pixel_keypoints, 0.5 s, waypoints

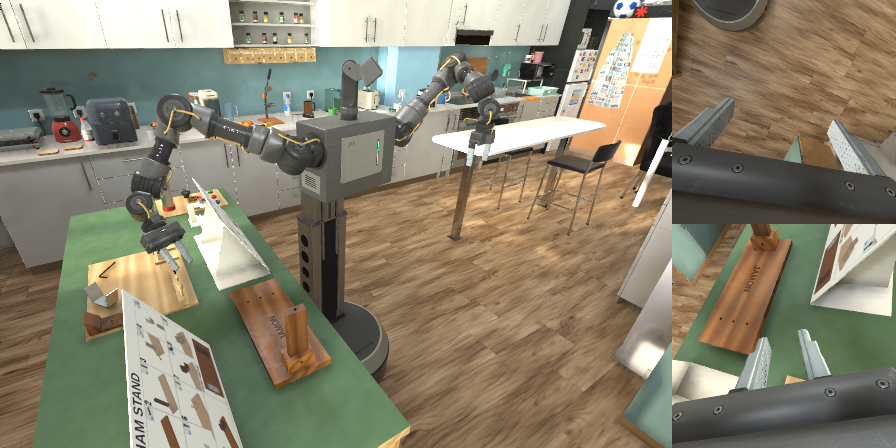R -453 114 1023, 62 79 -6, -57 39 -72, 34. L 583 -264 1431, -1 88 48, 77 -30 57, 110. Base. Camera 1638, 1 -88 -48

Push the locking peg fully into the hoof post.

R312531552344568568330581567 L645360500647399500631408500 B500500500
